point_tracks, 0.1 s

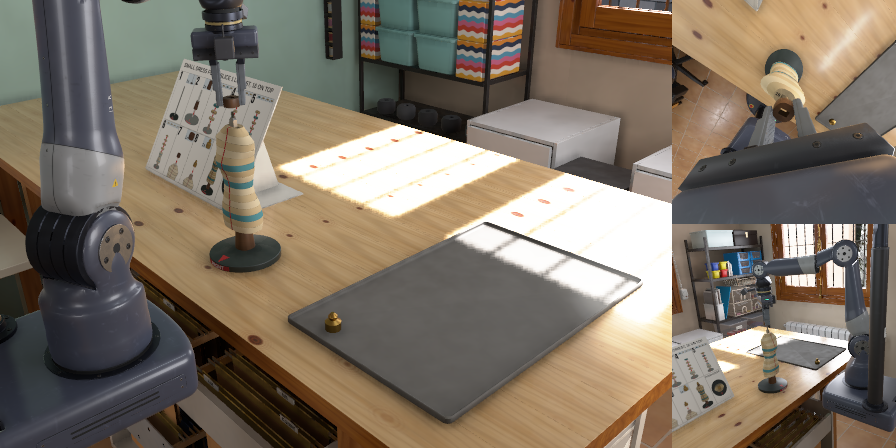R -186 -224 1256, 3 90 43, 100 -6 6, 28. Base. Camera 647, -3 -90 -43
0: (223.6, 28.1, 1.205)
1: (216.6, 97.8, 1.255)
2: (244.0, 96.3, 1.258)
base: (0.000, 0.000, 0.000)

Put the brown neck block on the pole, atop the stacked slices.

0: (223.6, 29.5, 1.206)
1: (219.5, 99.0, 1.256)
2: (241.2, 97.8, 1.259)
